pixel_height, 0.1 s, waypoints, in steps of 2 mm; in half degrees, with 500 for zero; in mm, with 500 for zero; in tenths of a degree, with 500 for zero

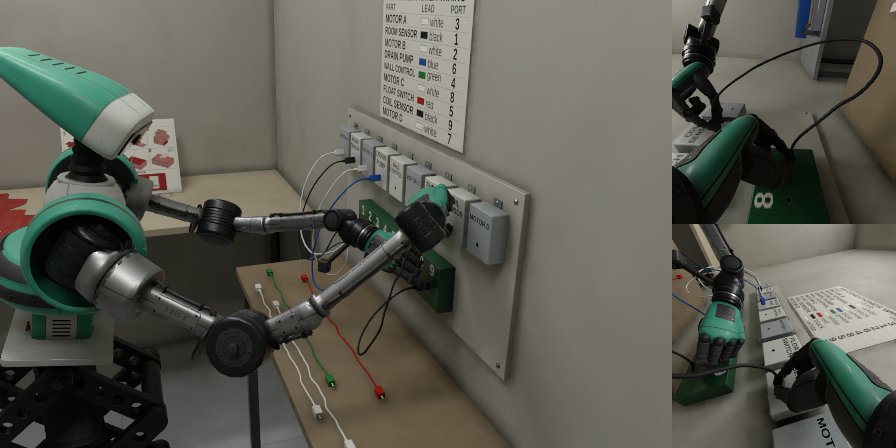R 199 397 1076, 57 60 56, -28 -50 82, 1, tips 14 36 124, 17 58 125, 7 45 63, -10 43 56, -22 42 51. L 177 547 1151, 80 60 -5, -17 30 94, 2, tips 17 -34 124, 16 -57 125, 7 -45 63, -10 -43 56, -22 -41 51. Base. Camera 1522, 0 34 94, 100 -1 0

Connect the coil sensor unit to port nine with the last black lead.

R446228560499503502499t505533483i505466481m500500500r500500500l501499500 L424283486500497501498t502467484i506533482m500500500r500500500l500500500 B501500500
